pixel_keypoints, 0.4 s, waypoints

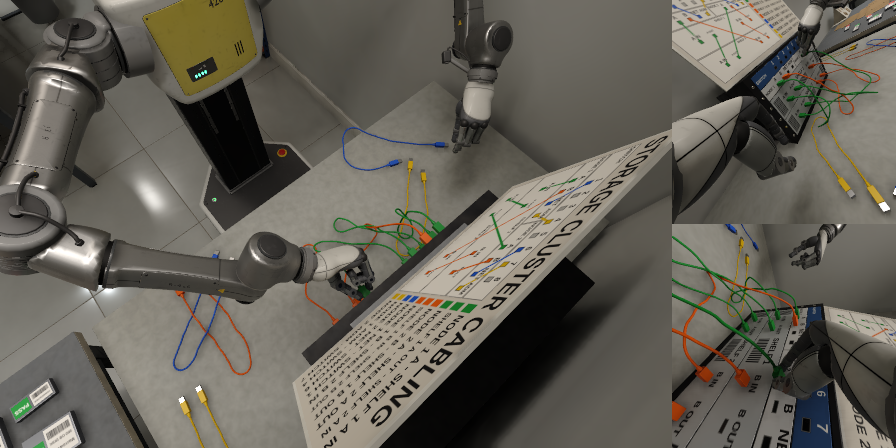R 56 134 722, 50 72 48, 75 -64 17, 4, tips 16 36 135, 17 63 136, 7 49 68, -12 47 60. L 304 -206 889, -6 59 81, 11 -80 59, 11, tips 15 -31 134, 16 -70 135, 7 -47 80, -11 -43 71. Base. Camera 941, -1 -38 -93

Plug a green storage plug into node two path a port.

R499540495525604495531596493t505538482i508463480m500500500r500500500 L636318501618371503619386498t500500500i500500501m500500499r500500499 B500500500
